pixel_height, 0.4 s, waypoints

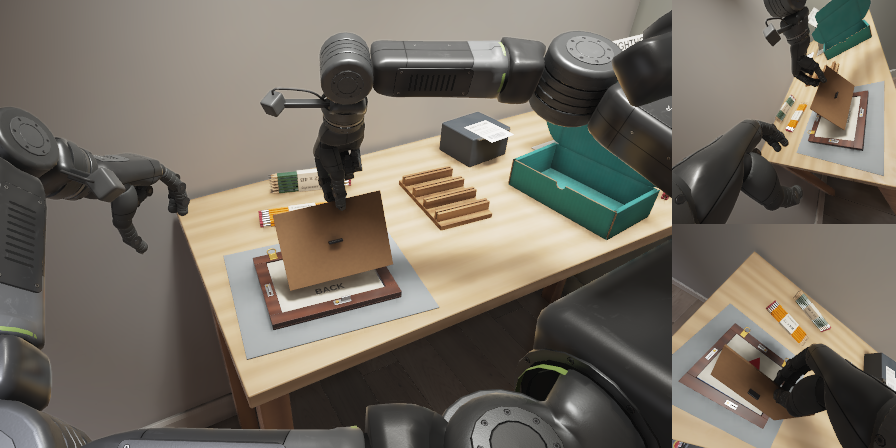R -7 449 667, 16 92 -35, -29 38 88, 0, tips 15 38 124, 24 52 125, 6 50 126, -10 43 56, -22 42 51. L -250 400 544, 8 98 16, -44 18 -88, 60, tips 15 -9 124, 24 -84 125, 6 -84 125, -10 -40 66, -22 -39 60. Base. Camera 608, -1 60 80, 100 2 0

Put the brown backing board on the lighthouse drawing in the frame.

R332210148497500499500t500515495i499495498m499493496r500500500l500500500 L158223209500500500499t500500500i500500500m500500500r500500500l501501499 B500500500
